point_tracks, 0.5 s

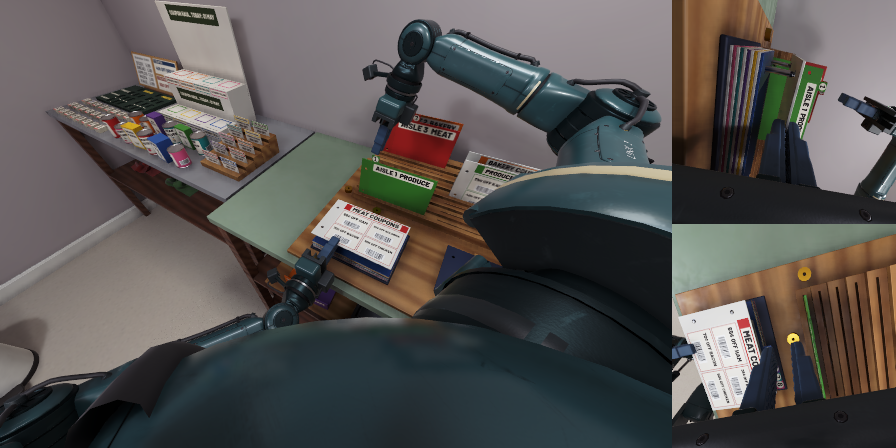R 105 -189 560, -21 63 75, 50 -59 64, 16. L -5 46 548, 48 -66 58, 0 -66 -75, 2. Base. Head -35 49. Camera 515, 0 -66 -75
0: (398.0, 94.3, 0.471)
1: (374.9, 148.6, 0.549)
2: (380.4, 143.2, 0.572)
10: (305.1, 282.7, 0.479)
11: (333.0, 239.5, 0.540)
12: (333.0, 244.8, 0.557)
base: (0.000, 0.000, 0.000)
head: (-0.619, 0.852)

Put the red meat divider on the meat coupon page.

0: (441.6, 77.7, 0.498)
1: (410.5, 129.3, 0.582)
2: (414.6, 124.4, 0.603)
10: (305.5, 283.7, 0.485)
11: (332.9, 240.9, 0.547)
12: (332.9, 245.8, 0.562)
